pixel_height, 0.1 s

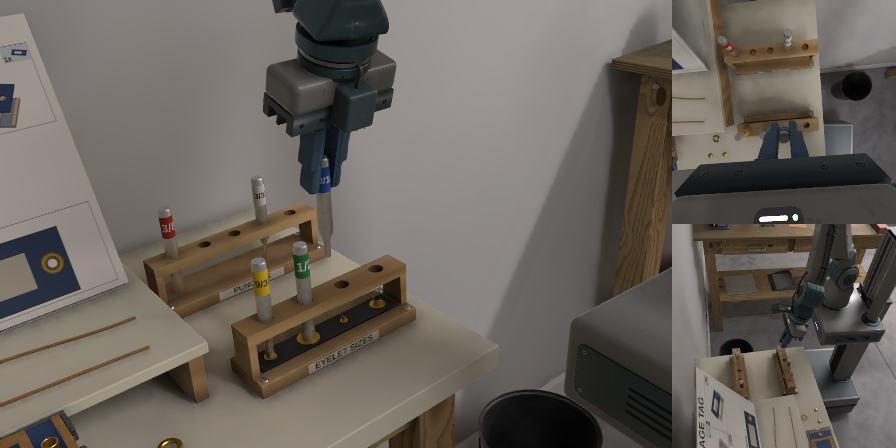R -32 267 639, -17 96 23, 80 0 60, 14. Camera 448, -3 45 89, 100 6 0

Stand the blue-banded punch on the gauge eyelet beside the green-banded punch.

R331191167500500499486
